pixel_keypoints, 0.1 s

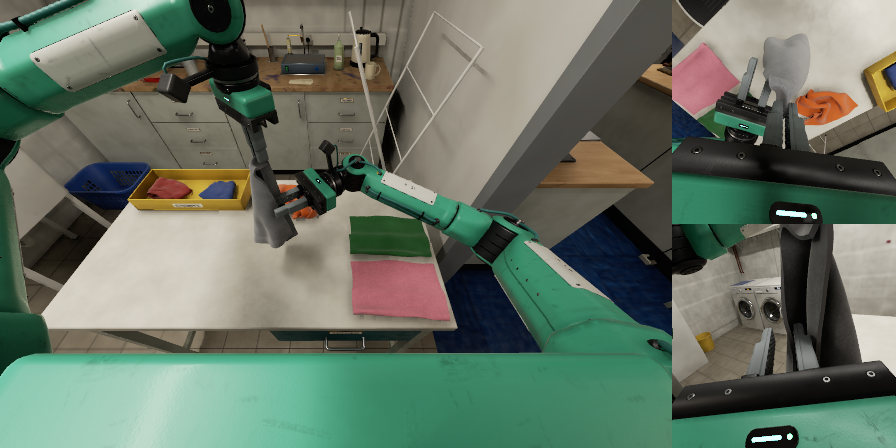R -129 -36 492, -84 43 -34, -55 -65 52, 22. L -146 -134 430, 0 62 78, -70 -56 44, 4. Base. Head 0 52. Camera 1516, 0 -62 -79

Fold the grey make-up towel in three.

R488450522447490525439472524 L402291500421391497426397503 B500500500 E500500
